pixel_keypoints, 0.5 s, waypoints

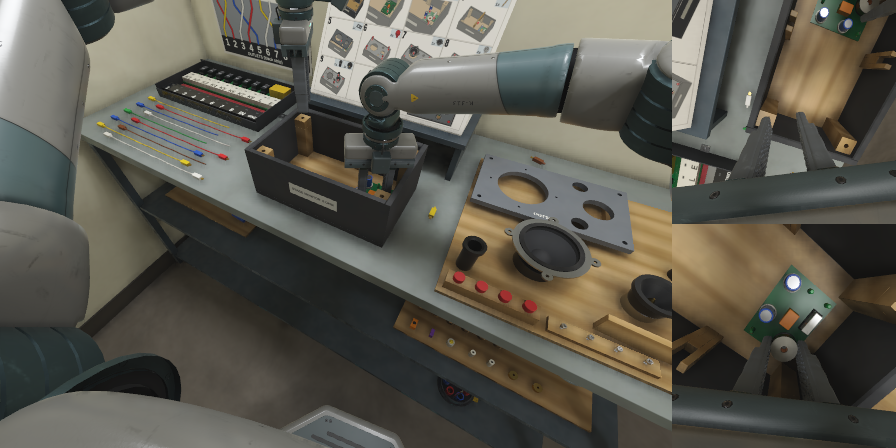R 80 -46 665, 0 64 77, 100 0 0, 35. L -73 -279 680, 0 64 77, -4 77 -64, 35. Base. Camera 1322, 0 -64 -77

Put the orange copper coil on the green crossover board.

R540406507519470506550470506 L462229500 B500500500
